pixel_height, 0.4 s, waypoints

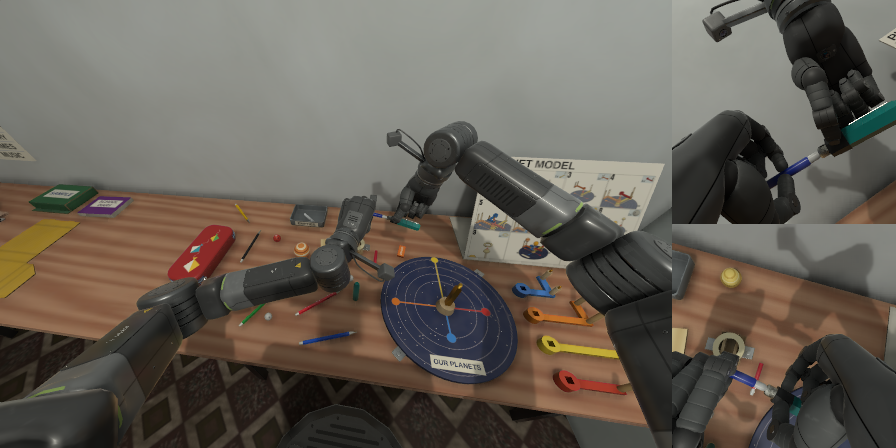R 141 399 408, -42 82 -38, 30 52 80, 4, tips 18 33 107, 18 59 109, 7 45 63, -10 43 56, -21 42 51. L 85 394 443, 33 59 74, -23 81 -54, 0, tips 18 -35 106, 19 -53 108, 6 -45 62, -10 -43 56, -22 -42 51. Head 9 38. Camera 554, -1 70 71, 100 2 0

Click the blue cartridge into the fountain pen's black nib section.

R394222155500500500496t502523485i505476480m500500500r500500500l500500500 L372212160500500500501t500494497i501507496m500501501r500500500l501501500
